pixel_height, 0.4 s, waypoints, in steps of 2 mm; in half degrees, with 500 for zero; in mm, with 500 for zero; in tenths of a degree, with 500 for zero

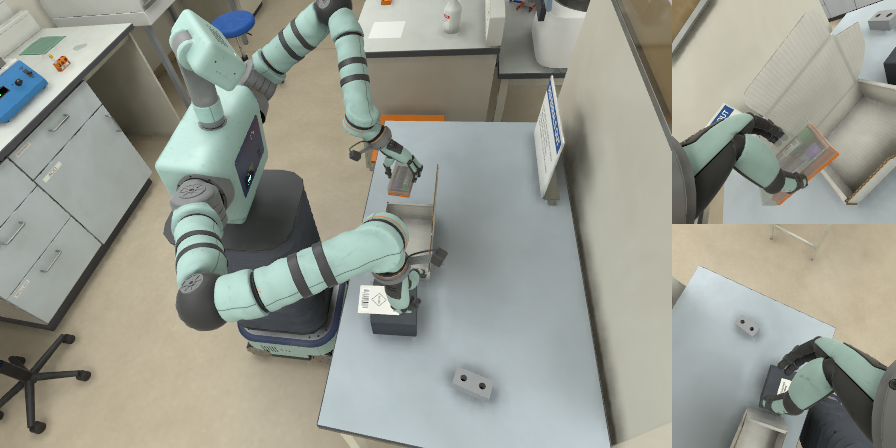R 50 676 359, 48 72 51, -35 69 -64, 40, tips 12 13 105, 18 65 106, 3 66 105. L 55 773 749, 1 100 1, -96 0 29, 52, tips 12 -10 104, 18 -74 105, 4 -75 105. Base. Camera 1762, -12 78 61, 99 16 0

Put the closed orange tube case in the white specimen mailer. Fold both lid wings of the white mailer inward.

R418285543500500500501t500499500i500500500m500500500 L401175494500500500485t503470493i500521498m500510499 B481460466
